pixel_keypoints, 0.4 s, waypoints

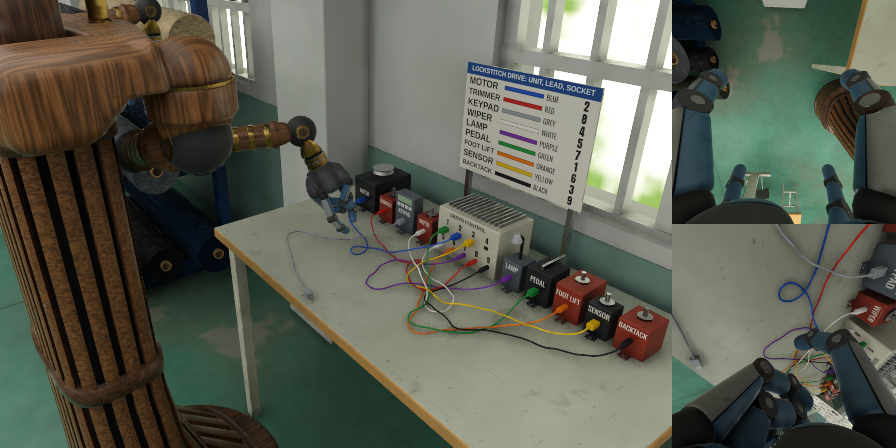R 35 -5 1579, 45 85 28, 84 -29 -47, 0, tips 0 32 125, 34 0 178, -1 -29 69, -34 0 178. L -573 -405 1880, 2 89 45, 99 4 -13, 195, tips 0 110 179, 110 0 179, 0 -110 179, -110 0 179. Base. Camera 1640, -2 -89 -45

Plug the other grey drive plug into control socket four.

R480448480492510471497509467t500500499i501500501m501503490r500500500 L321260500 B500500500
